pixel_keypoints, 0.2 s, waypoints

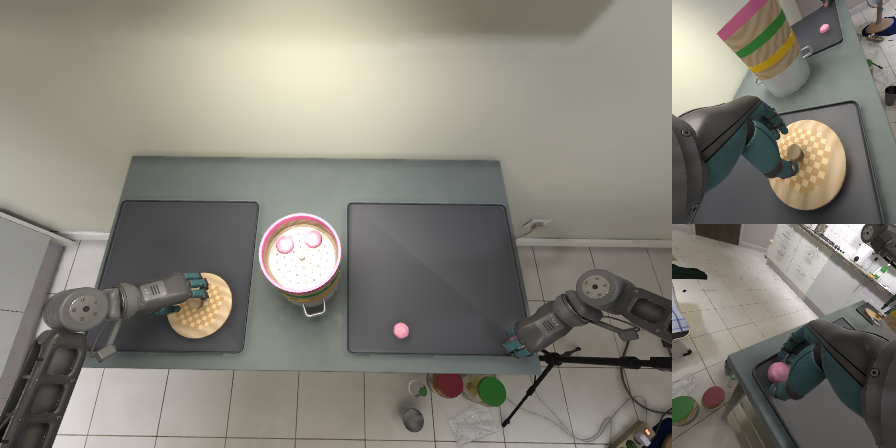R 430 272 741, 6 44 89, -87 47 -18, 41, tips 15 18 125, 24 74 125, 6 74 125, -10 40 66. L -334 177 728, 0 36 93, -87 46 -18, 47, tips 15 -15 124, 21 -78 125, 3 -77 125, -12 -78 122. Base. Head 0 69. Camera 818, 0 -36 -93

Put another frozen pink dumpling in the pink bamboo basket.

R708664507691665505673683507t500505500i500495500m500495500r500500500 L327602500342624501366604499t500500500m500501500r500499500 B500500500
